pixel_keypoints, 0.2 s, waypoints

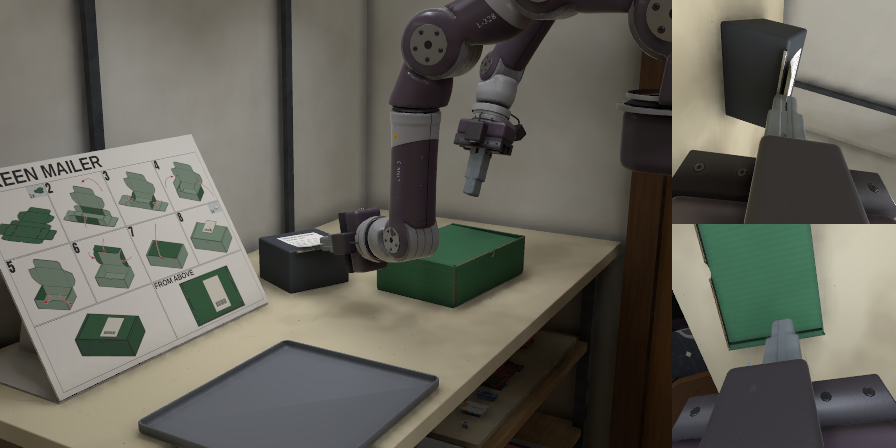R 246 -64 1513, -25 97 -5, -77 -17 61, 0. L -8 31 1383, -52 6 85, -14 -99 -2, 0. Base. Camera 455, 0 -97 -24

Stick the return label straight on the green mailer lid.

R650351500 L531486499491496499493508498 B500500500
